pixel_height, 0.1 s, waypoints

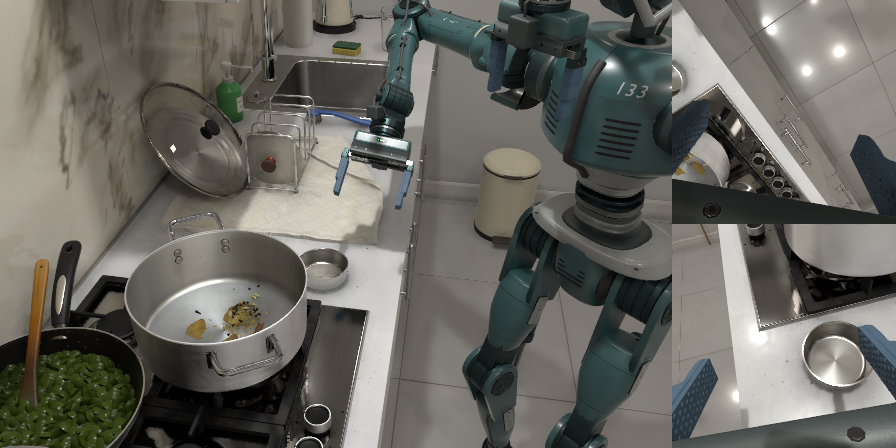R 62 629 1031, -28 58 -77, -96 -9 27, 110. L 265 343 825, 0 100 0, 57 0 -82, 110. Camera 793, 0 56 83, 100 0 0

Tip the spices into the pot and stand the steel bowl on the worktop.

done
